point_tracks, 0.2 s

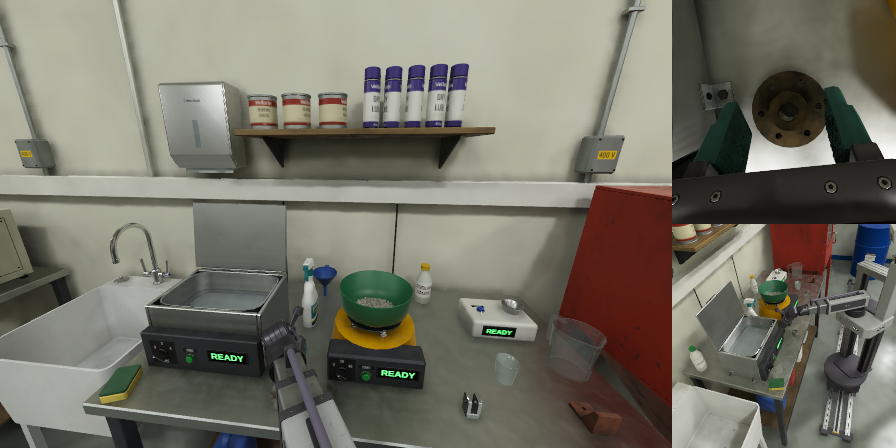R -136 400 790, 7 61 79, 99 4 -11, 62. Base. Camera 667, 0 -96 -28
0: (282.6, 341.5, 0.695)
1: (278.8, 349.4, 0.794)
2: (304.3, 351.9, 0.785)
base: (0.000, 0.000, 0.000)

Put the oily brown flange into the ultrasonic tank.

0: (283.0, 340.8, 0.699)
1: (278.9, 350.0, 0.796)
2: (304.4, 352.5, 0.787)
